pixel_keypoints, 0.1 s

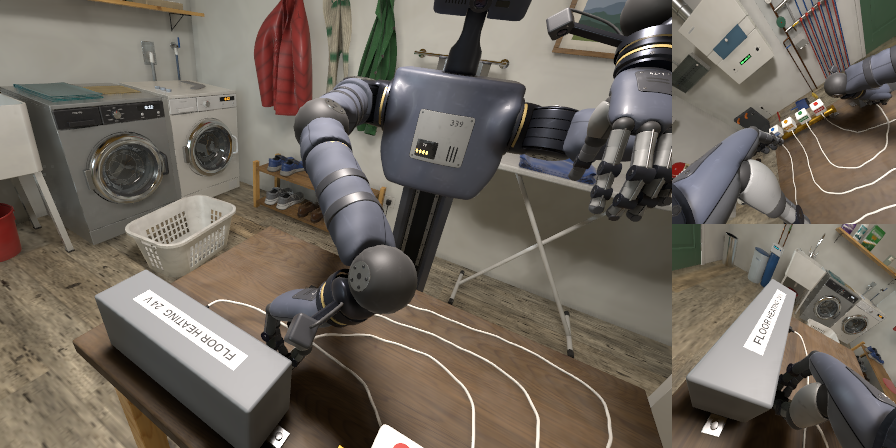R -75 195 465, -18 89 41, -76 -39 51, 7, tips 14 36 124, 24 58 126, 7 58 125, -10 43 56, -22 42 51. L 311 -46 390, -11 86 50, 36 -43 83, 96, tips 15 12 123, 21 -106 124, 4 -106 125, -13 -107 122, -28 -104 102. Base. Camera 459, 11 -86 -50

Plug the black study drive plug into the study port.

R457602493451706497442693489t503518494i498489496m499491496r500500500l501499501 L809285499 B500500500
